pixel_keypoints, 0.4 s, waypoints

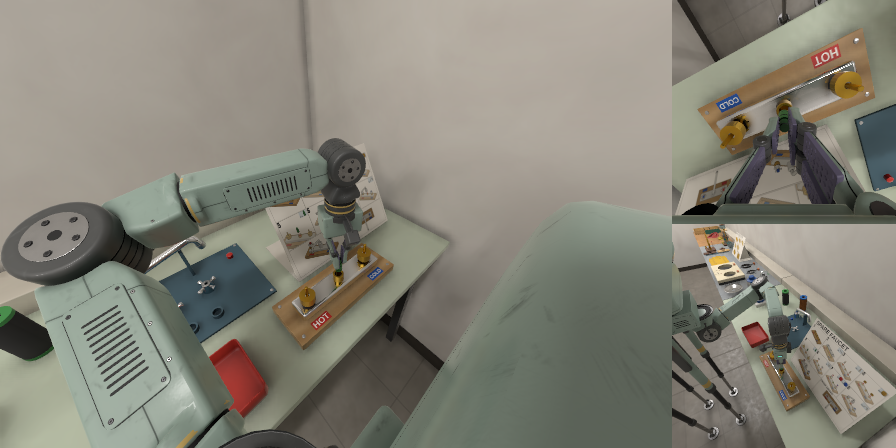R 8 82 551, 0 78 63, -95 20 -24, 10. Base. Camera 534, 0 -78 -63

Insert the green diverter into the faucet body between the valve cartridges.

R503495508506551504498553509 B500500500
